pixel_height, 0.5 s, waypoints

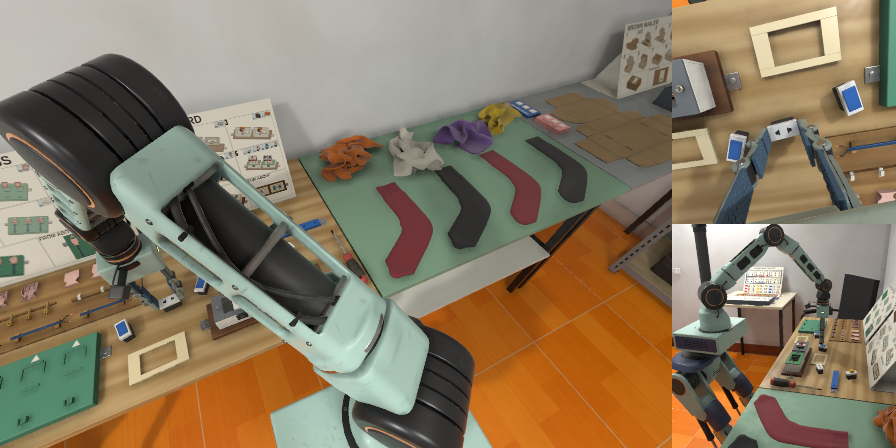R -397 642 332, 0 100 0, -87 0 -49, 43. Base. Camera 687, 0 76 65, 100 0 0

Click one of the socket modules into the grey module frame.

R162292063500498500490 B500500500
